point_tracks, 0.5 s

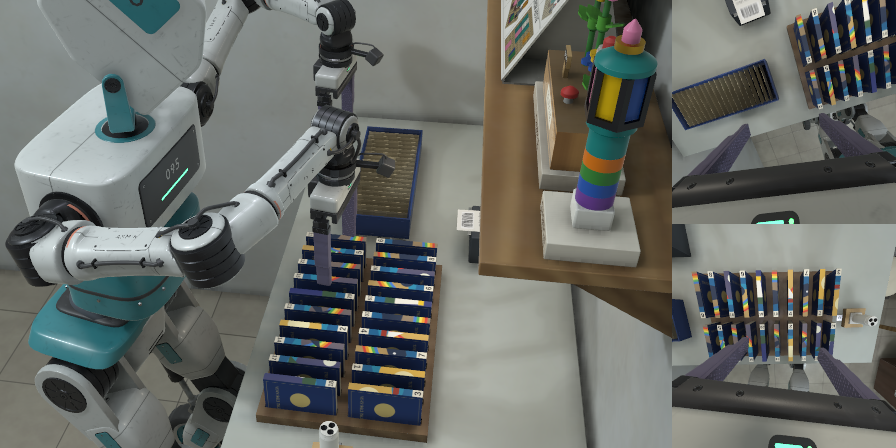R 2 51 1433, 1 79 62, -32 59 -74, 128. L 3 -194 1710, 1 79 62, -32 59 -74, 128. Base. Camera 1191, -1 -79 -62
0: (335.1, 197.5, 1.359)
1: (348.8, 227.1, 1.488)
2: (322.3, 278.6, 1.378)
10: (335.8, 80.8, 1.636)
11: (324.9, 149.7, 1.655)
12: (347.1, 114.4, 1.765)
base: (0.000, 0.000, 0.000)

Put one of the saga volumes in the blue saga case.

0: (335.1, 197.4, 1.359)
1: (348.8, 227.1, 1.488)
2: (322.3, 278.6, 1.378)
10: (335.6, 80.8, 1.636)
11: (324.9, 149.7, 1.655)
12: (347.1, 114.4, 1.765)
base: (0.000, 0.000, -0.227)
